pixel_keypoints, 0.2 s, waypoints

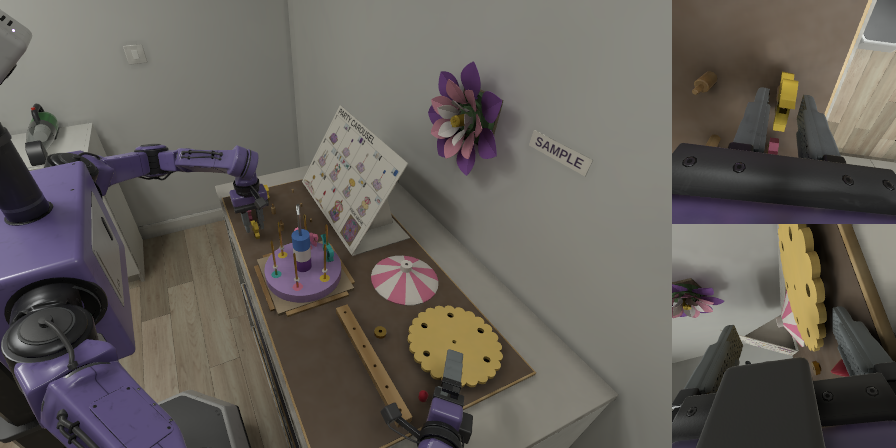R 217 292 728, 35 -44 83, -5 87 49, 94. L -241 4 1120, 1 78 63, -92 25 -30, 30. Camera 755, -1 -78 -63

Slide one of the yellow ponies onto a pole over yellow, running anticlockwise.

R603809500 L412450500415502504421499496
